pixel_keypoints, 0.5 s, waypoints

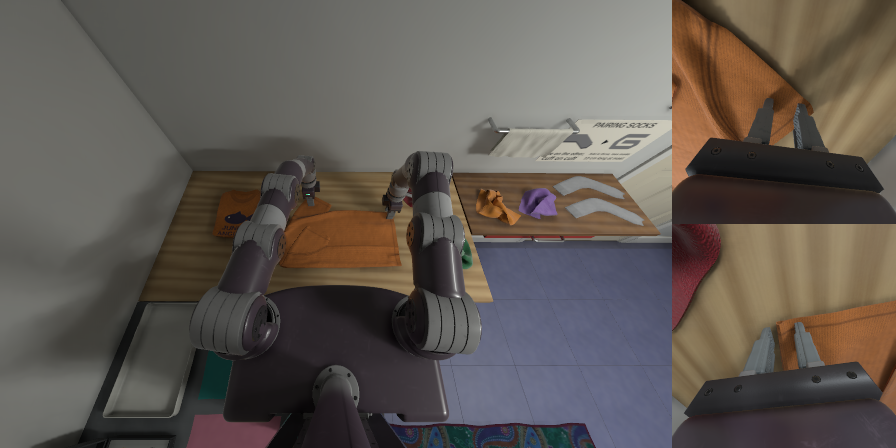R 236 -49 993, 0 50 87, 0 87 -50, 31. L -113 -109 1023, 0 50 87, -1 -87 50, 31. Base. Head 0 60. Camera 1650, 1 -50 -87

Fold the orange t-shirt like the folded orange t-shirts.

R558462499551481494552489505 L472440499475462494474469504
